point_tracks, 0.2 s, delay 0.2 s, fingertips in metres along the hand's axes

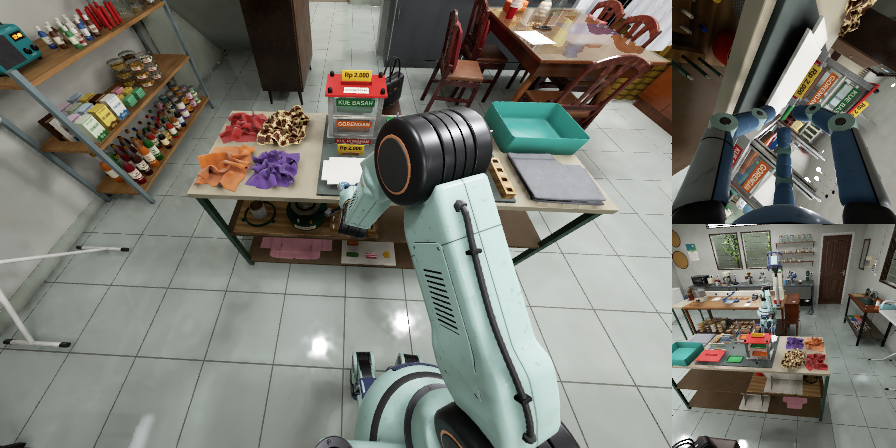R 59 -130 820, 5 -51 86, 3 -86 -51, 23, tips 0 -20 147, 17 10 146, -17 10 146. Base. Camera 1507, 0 -55 -84
0: (351.5, 201.5, 0.717)
1: (350.8, 192.9, 0.831)
2: (351.6, 181.8, 0.809)
3 thumb: (0.000, -0.020, 0.147)
4 index: (0.017, 0.010, 0.146)
5 middle: (-0.017, 0.010, 0.146)
base: (0.000, 0.000, 0.000)

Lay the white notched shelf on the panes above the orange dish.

0: (351.0, 199.5, 0.744)
1: (350.6, 191.1, 0.858)
2: (351.3, 180.4, 0.835)
3 thumb: (0.000, -0.020, 0.146)
